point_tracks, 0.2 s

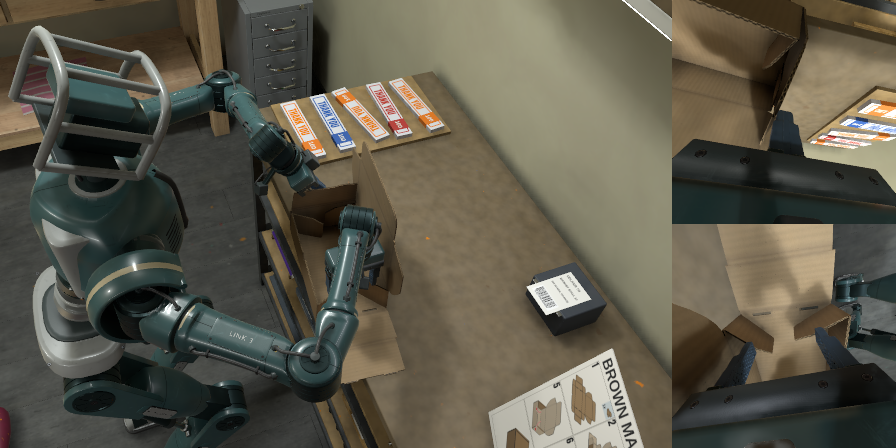R 34 129 1382, -4 63 78, -94 25 -25, 83. L -36 -82 1488, 49 39 78, -33 -74 58, 0. Base. Camera 2039, 5 -64 -77
0: (354.3, 250.0, 1.289)
1: (373.5, 277.2, 1.395)
2: (328.0, 290.7, 1.370)
10: (290.5, 162.6, 1.394)
11: (317.9, 183.8, 1.493)
12: (320.8, 190.1, 1.482)
base: (0.000, 0.000, 0.000)

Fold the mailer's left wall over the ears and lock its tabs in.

0: (352.8, 256.3, 1.301)
1: (371.8, 282.8, 1.408)
2: (326.5, 296.5, 1.381)
10: (291.0, 162.9, 1.395)
11: (318.4, 184.2, 1.494)
12: (321.2, 190.6, 1.483)
